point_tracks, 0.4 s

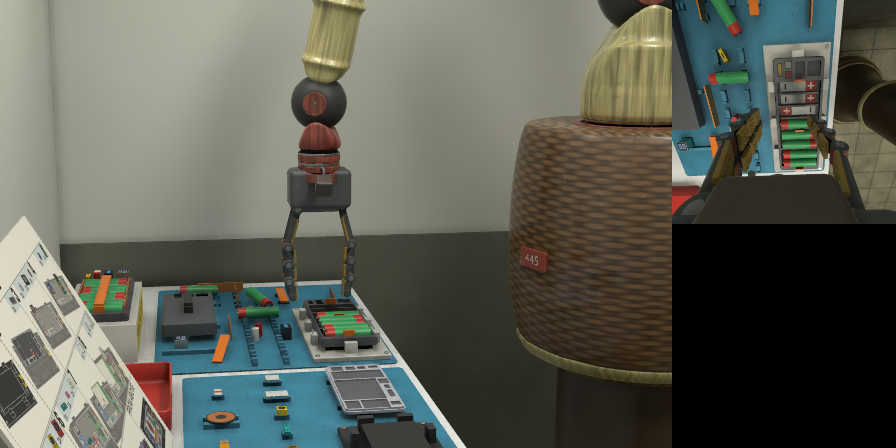R -26 93 1522, 0 98 18, 99 -3 15, 70. Base. Camera 1270, 0 -98 -18
0: (318.0, 206.3, 1.501)
1: (288.6, 284.7, 1.516)
2: (347.2, 282.7, 1.529)
base: (0.000, 0.000, 0.000)

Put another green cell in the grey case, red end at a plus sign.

0: (260.5, 206.2, 1.547)
1: (232.5, 282.2, 1.563)
2: (289.8, 280.3, 1.577)
